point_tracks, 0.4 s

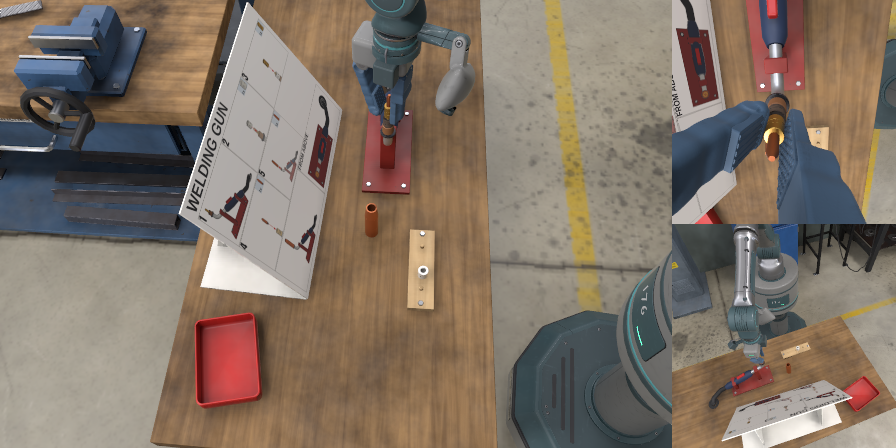R 91 -179 922, 6 50 86, 90 35 -26, 14. Base. Camera 928, -6 -49 -87
0: (394.5, 53.6, 0.818)
1: (382.2, 107.2, 0.926)
2: (402.0, 113.7, 0.917)
base: (0.000, 0.000, 0.000)

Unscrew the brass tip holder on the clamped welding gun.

0: (393.1, 49.9, 0.821)
1: (383.0, 110.7, 0.921)
2: (399.7, 102.8, 0.927)
